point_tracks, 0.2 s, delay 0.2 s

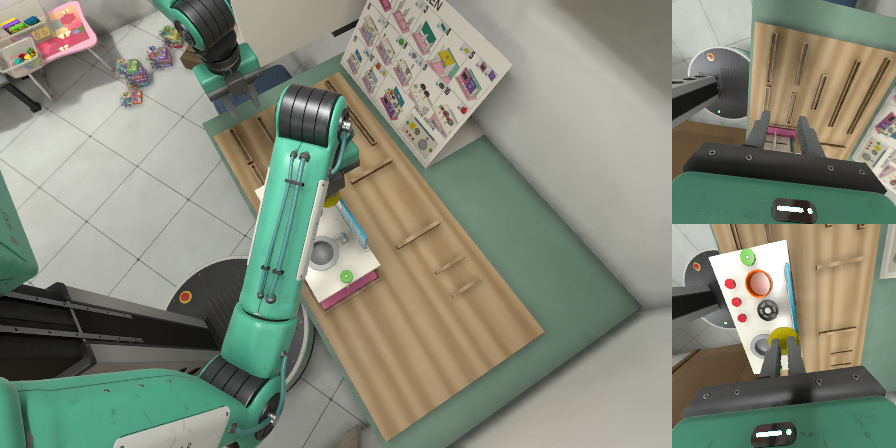R -17 -57 634, 6 35 93, 86 -50 13, 10. L -192 -246 747, 6 35 94, 86 -50 13, 40. Base. Camera 1620, -6 -35 -93
0: (318.6, 155.2, 0.522)
1: (318.3, 195.2, 0.632)
2: (332.9, 186.9, 0.636)
10: (223.1, 61.0, 0.635)
11: (255.9, 98.9, 0.751)
12: (230.5, 111.9, 0.743)
base: (0.000, 0.000, 0.000)

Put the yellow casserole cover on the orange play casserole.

0: (281.8, 137.7, 0.572)
1: (289.3, 176.1, 0.683)
2: (298.4, 171.1, 0.686)
10: (222.8, 60.8, 0.635)
11: (255.6, 98.7, 0.751)
12: (230.2, 111.7, 0.743)
